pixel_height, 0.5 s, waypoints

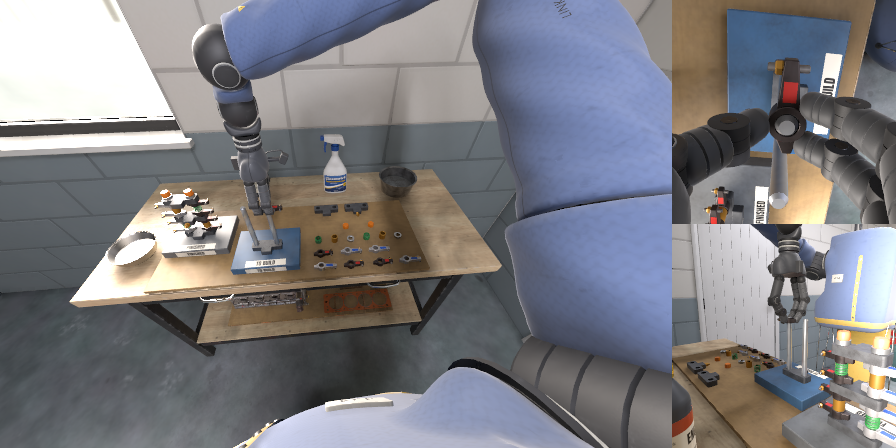R -204 425 494, -1 100 -1, 13 0 -99, 17, tips 0 -21 176, 15 20 178, -15 18 178. Base. Head -15 45. Camera 655, 0 72 70, 100 0 0

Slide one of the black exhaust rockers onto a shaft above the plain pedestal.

R273225137496501537484t500505498i500496499m500497499 B500500500
